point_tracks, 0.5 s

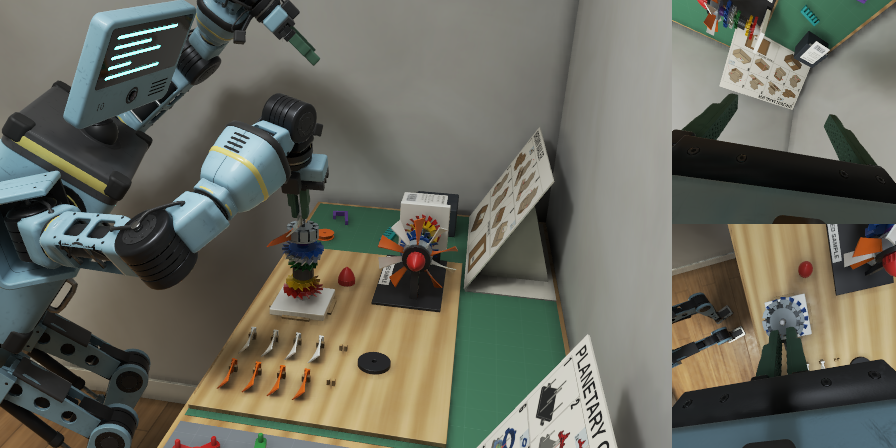R -67 -25 1278, 5 73 68, 98 9 -18, 8. L -54 -366 1456, 69 63 35, -11 -39 91, 110. Base. Camera 1503, 2 -92 -39
0: (293.2, 158.8, 1.196)
1: (292.1, 208.9, 1.280)
2: (306.5, 210.2, 1.275)
10: (269.3, 11.2, 1.414)
11: (307.6, 47.8, 1.516)
12: (312.2, 57.6, 1.397)
base: (0.000, 0.000, 0.000)

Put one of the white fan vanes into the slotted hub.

0: (292.6, 163.9, 1.198)
1: (294.2, 213.4, 1.282)
2: (304.4, 214.4, 1.279)
10: (269.2, 11.0, 1.413)
11: (307.5, 47.6, 1.515)
12: (312.1, 57.5, 1.396)
